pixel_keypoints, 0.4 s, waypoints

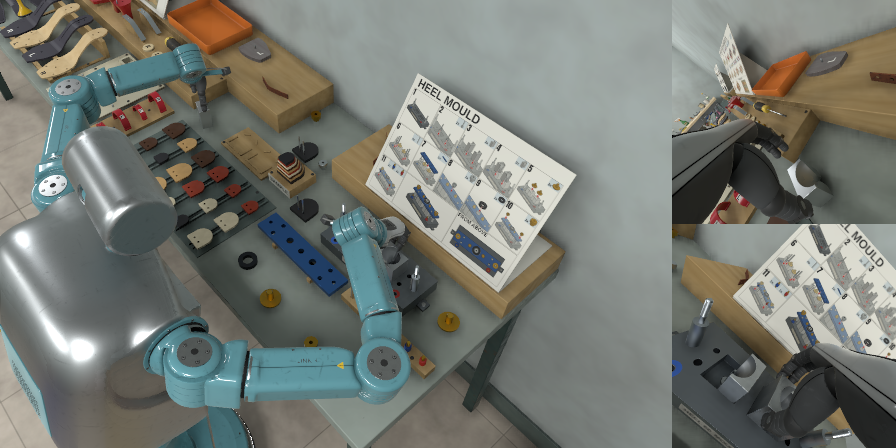R 112 62 1358, 4 61 79, 75 -54 38, 44, tips 15 16 124, 24 75 125, 6 75 125. L -379 -354 1685, 0 63 78, 35 73 -59, 72, tips 15 -3 125, 24 -90 126, 6 -90 126. Base. Camera 1176, -1 -63 -78

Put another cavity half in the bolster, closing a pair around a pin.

R552493510541551510557535507t502527494i499486497m500487496 L356257500368326498361294501t500500500i500499500m500500500 B500500500
